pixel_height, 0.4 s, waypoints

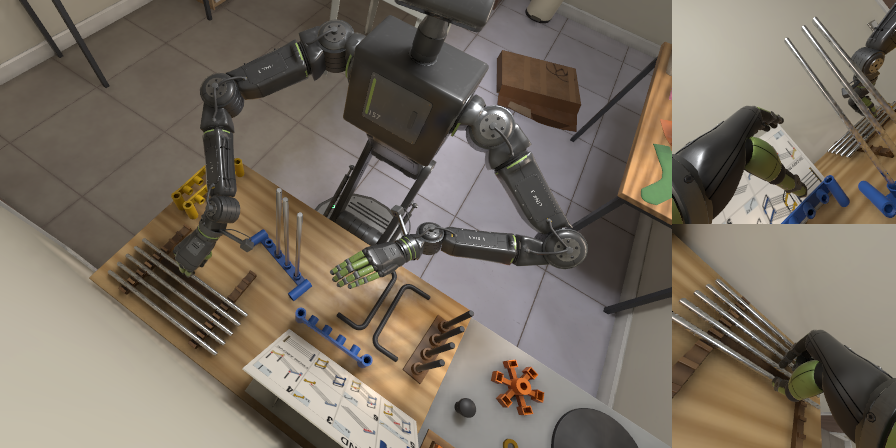R -282 951 329, -20 98 1, -59 -11 -80, 8, tips 15 31 125, 16 63 126, 7 44 74, -10 40 66, -21 39 60. L 119 805 280, -69 64 -34, 58 76 29, 96, tips 15 12 123, 21 -106 124, 4 -106 125, -13 -107 122, -28 -104 102. Base. Camera 1037, 10 89 45, 99 -11 0

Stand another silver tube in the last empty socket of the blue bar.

R196276044518497524499t500500500i500500500m500500500r500500500l499500499 L347272233i500500500m500500500 B500500500
